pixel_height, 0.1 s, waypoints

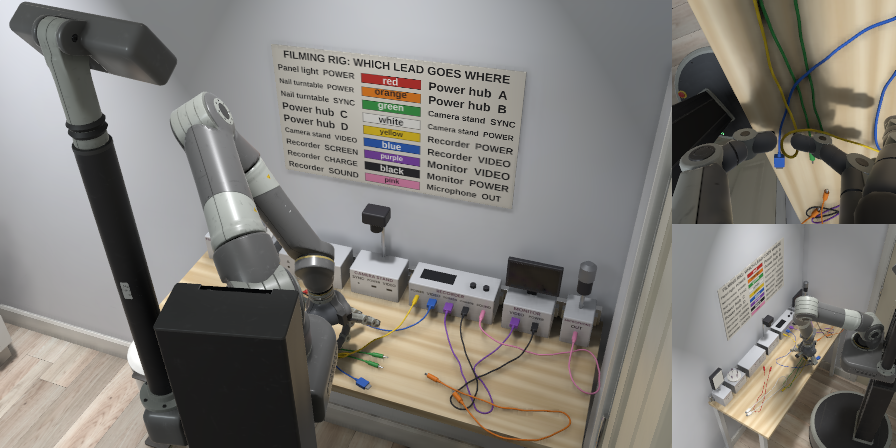R -80 1262 1208, 9 100 -4, 68 -3 74, 16, tips 0 -21 158, 30 125 157, 0 18 160, -30 125 157. Base. Camera 1312, -3 59 81, 100 6 0

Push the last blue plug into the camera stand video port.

R342358050500499500501t500500500i500500500m500501500r500501499 B500500500
